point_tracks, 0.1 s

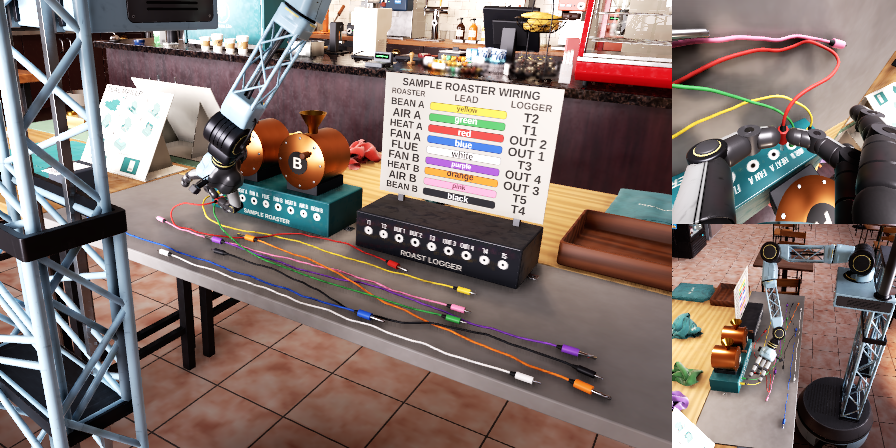R -314 -65 1574, -24 50 83, -70 -68 20, 6, tips 0 -17 159, 30 94 176, 0 13 161, -30 94 176. Base. Camera 586, 3 -93 -36
0: (220.7, 172.7, 1.475)
1: (220.2, 201.9, 1.572)
2: (213.7, 195.3, 1.577)
3: (0.000, -0.017, 0.159)
4: (0.030, 0.094, 0.176)
5: (0.000, 0.013, 0.161)
6: (-0.030, 0.094, 0.176)
base: (0.000, 0.000, 0.000)

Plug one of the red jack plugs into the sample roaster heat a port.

0: (226.8, 177.7, 1.492)
1: (225.8, 205.0, 1.590)
2: (221.1, 199.9, 1.595)
3: (0.000, -0.002, 0.149)
5: (0.000, -0.011, 0.145)
